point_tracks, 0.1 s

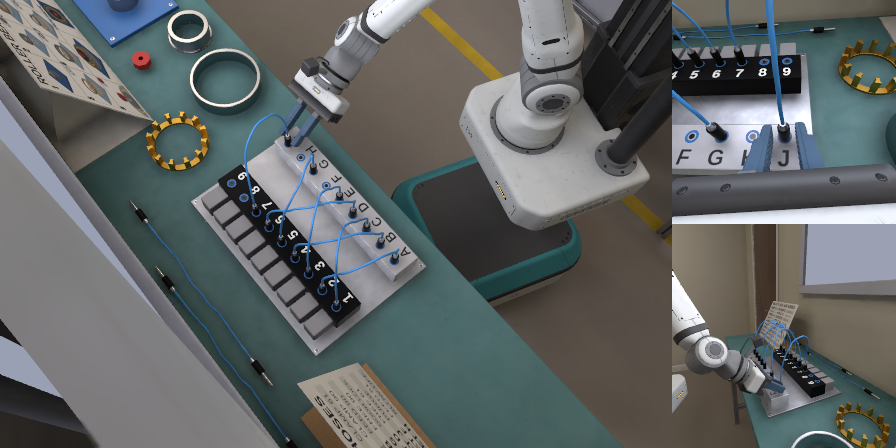R -88 -175 1288, -58 75 33, -70 -66 27, 25. Base. Camera 1195, 2 -39 -92
0: (325.4, 84.8, 1.249)
1: (298.2, 141.4, 1.283)
2: (282.8, 127.2, 1.294)
base: (0.000, 0.000, 0.000)

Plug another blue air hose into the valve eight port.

0: (328.1, 81.0, 1.246)
1: (301.9, 138.8, 1.278)
2: (284.3, 122.7, 1.292)
